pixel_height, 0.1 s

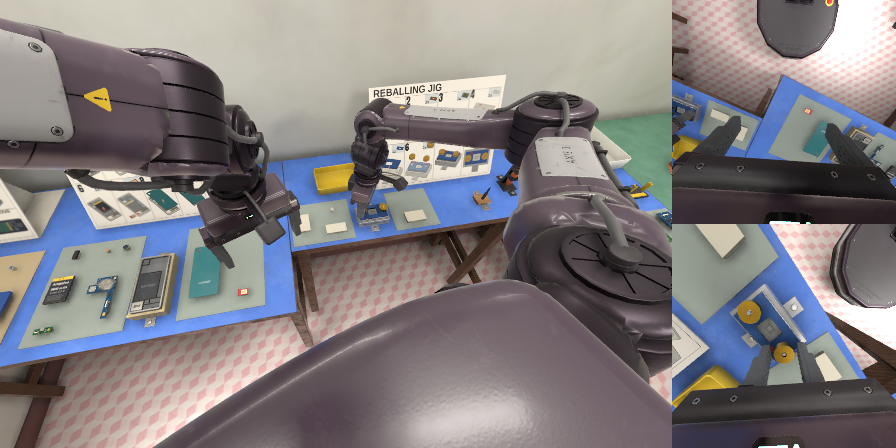R 78 611 473, 0 100 -1, -36 0 -93, 33. L -122 385 224, 0 100 0, -85 0 -52, 110. Camera 663, 0 82 57, 100 0 0

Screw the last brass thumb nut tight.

R362208052500442500500 L262242278500500500500
